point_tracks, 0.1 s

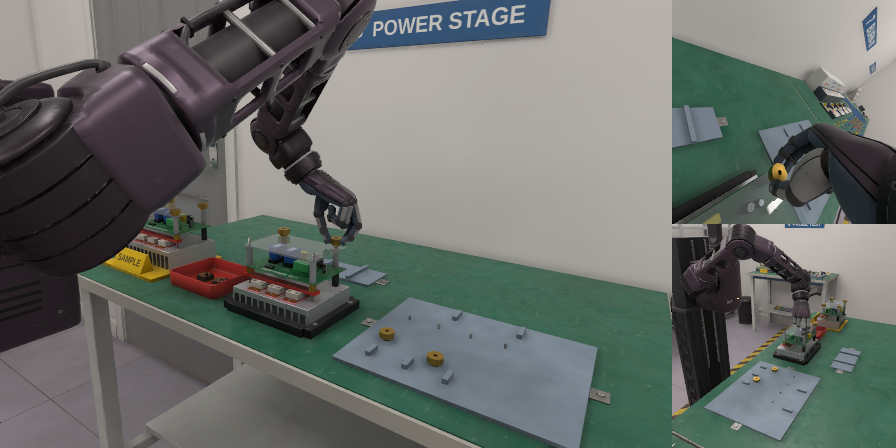R 1 23 730, -1 97 24, 100 3 -9, 14, tips 11 25 104, 20 53 105, 5 52 104, -8 35 48, -18 34 43. Base. Camera 324, 2 -97 -24
0: (336.2, 165.0, 0.701)
1: (325.3, 236.0, 0.731)
2: (345.6, 236.7, 0.729)
3: (0.011, 0.025, 0.104)
4: (0.020, 0.053, 0.105)
5: (0.005, 0.052, 0.104)
6: (-0.008, 0.035, 0.048)
7: (-0.018, 0.034, 0.043)
base: (0.000, 0.000, 0.000)

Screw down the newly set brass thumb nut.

0: (337.9, 164.7, 0.702)
1: (324.6, 236.2, 0.728)
2: (348.1, 235.8, 0.734)
3: (0.012, 0.022, 0.104)
4: (0.020, 0.057, 0.105)
5: (0.006, 0.056, 0.104)
